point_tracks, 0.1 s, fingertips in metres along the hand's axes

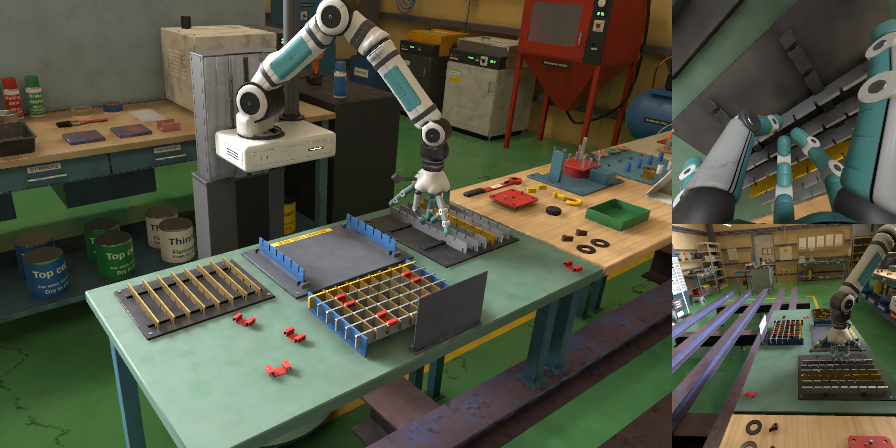R 261 -16 1647, -3 91 41, 81 -22 55, 16, tips 0 -15 147, 113 -36 129, 10 13 147, -9 13 147, -112 -36 129. Base. Camera 703, 3 -91 -41
0: (430.7, 177.7, 1.598)
1: (422.0, 218.6, 1.637)
2: (431.0, 216.0, 1.657)
3 thumb: (0.000, -0.015, 0.147)
4 index: (0.113, -0.036, 0.129)
5 middle: (0.010, 0.013, 0.147)
6 ring: (-0.009, 0.013, 0.147)
7 little: (-0.112, -0.036, 0.129)
base: (0.000, 0.000, 0.000)

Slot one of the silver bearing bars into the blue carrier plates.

0: (430.3, 181.9, 1.604)
1: (422.6, 222.3, 1.646)
2: (429.7, 220.2, 1.661)
3 thumb: (0.000, -0.010, 0.147)
4 index: (0.112, -0.036, 0.129)
5 middle: (0.007, 0.009, 0.147)
6 ring: (-0.006, 0.009, 0.147)
